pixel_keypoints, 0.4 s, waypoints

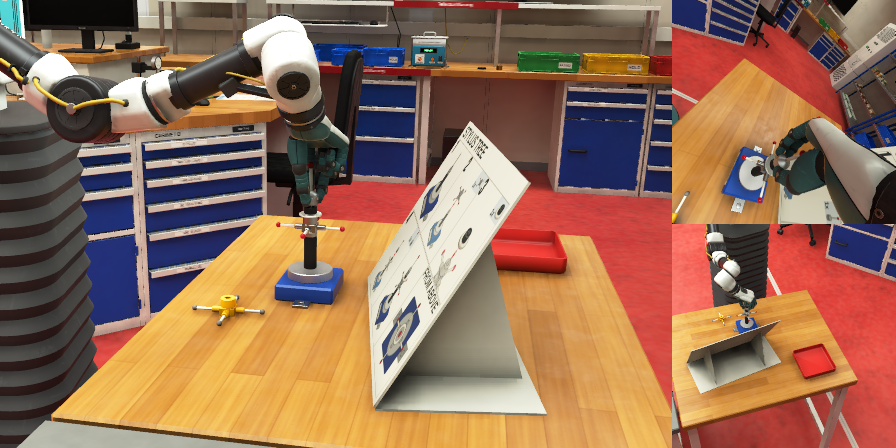R -41 -43 1169, -1 96 27, 34 -25 91, 14, tips 15 34 124, 23 62 125, 6 64 125, -11 43 56, -22 42 51. Base. Camera 437, 2 -96 -28

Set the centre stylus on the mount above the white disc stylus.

R472339502465457512477455492t501518494i499492497m500489495r500500500l500500500 B500500500
